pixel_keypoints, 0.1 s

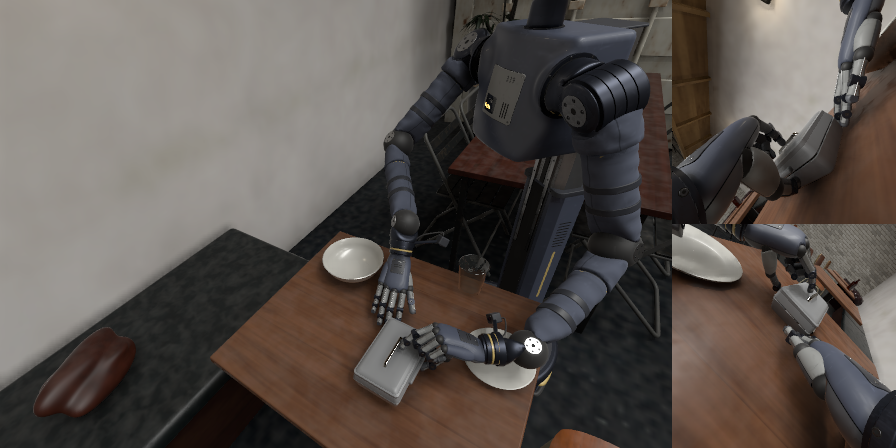R 174 218 925, 6 84 54, -35 53 -77, 27, tips 56 104 74, 27 140 101, 3 152 103, -17 145 98, -39 120 88. L 170 284 734, -74 59 33, 66 72 21, 34, tips 15 -13 124, 15 -81 125, 6 -44 74, -10 -40 66, -21 -39 60. Camera 1467, -9 -80 -60

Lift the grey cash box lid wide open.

R564567500564607503561629496t500500500i500502497m501501499r500500500l500502497 L625653499584704498570683500t500497500i500504500m500500500r499500500l500500499
